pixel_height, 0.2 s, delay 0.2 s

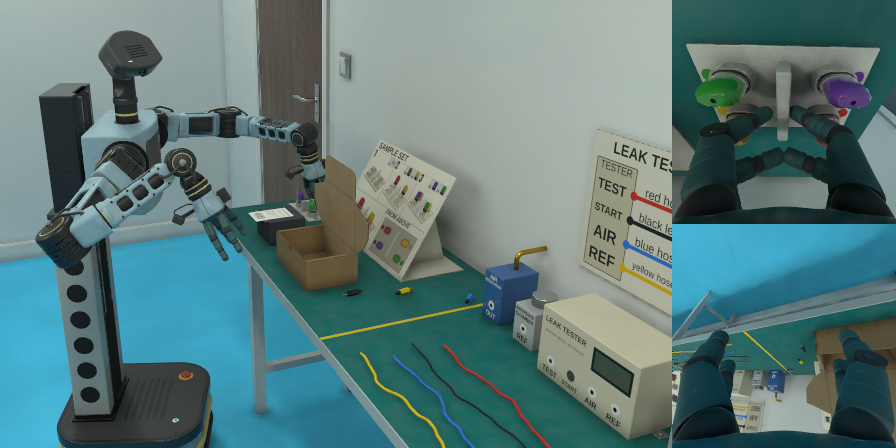R -233 663 1593, 51 86 -6, -3 9 100, 112, tips 19 -66 131, 19 66 131, -19 66 131, -19 -66 131. L -49 790 2277, 21 97 10, -41 0 91, 15, tips 19 13 132, 19 -19 130, -19 -7 108, -19 7 108. Base. Camera 831, 0 36 93, 100 -1 0

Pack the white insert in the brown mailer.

R233242168500500500500t500500500i500500500m500500500r500500500 L318197041500500500485t499497498i500518495m500502499r500498499 B500500500
